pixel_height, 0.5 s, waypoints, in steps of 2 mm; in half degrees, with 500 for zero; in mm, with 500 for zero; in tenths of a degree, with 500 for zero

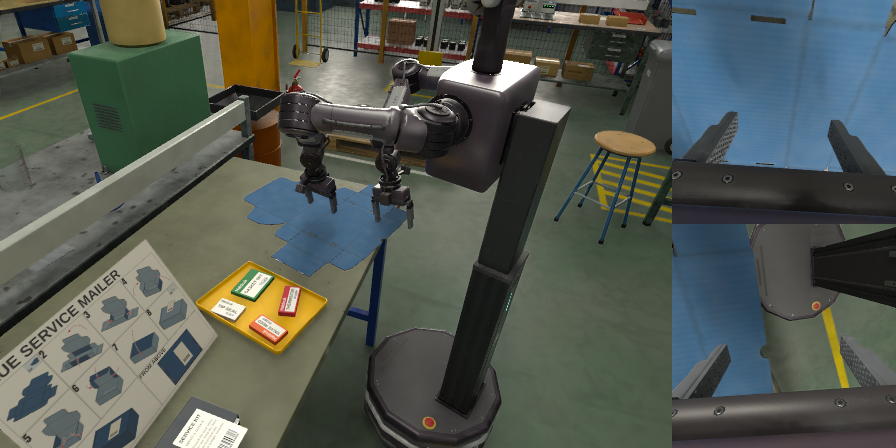R 209 813 1176, 17 98 -13, 79 -21 -58, 110. L -24 809 1260, 15 97 20, -81 0 59, 90. Base. Camera 1742, 2 58 82, 100 -3 0

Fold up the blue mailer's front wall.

R392223458500500500462 L321213447 B500500500
